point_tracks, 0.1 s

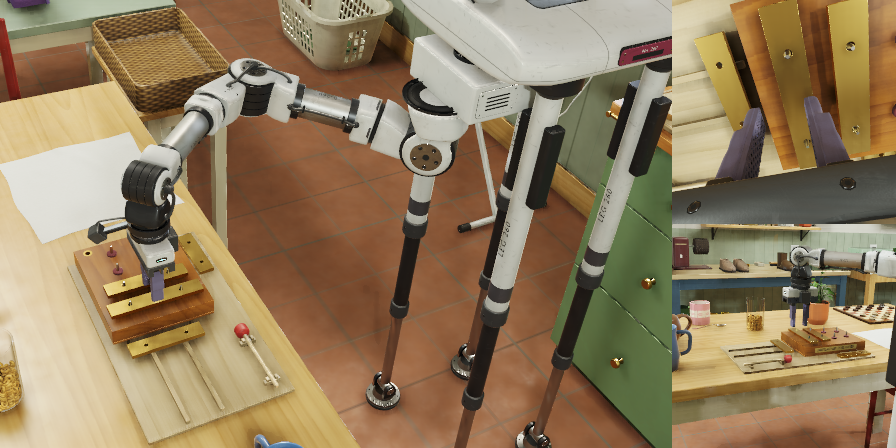R -321 109 1555, -8 77 63, -48 -58 66, 35. Camera 1182, 7 -77 -63
0: (148.4, 232.3, 1.479)
1: (157.2, 294.9, 1.537)
2: (146.5, 275.3, 1.573)

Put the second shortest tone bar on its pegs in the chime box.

0: (153.3, 251.3, 1.454)
1: (162.4, 314.2, 1.511)
2: (151.4, 293.9, 1.547)
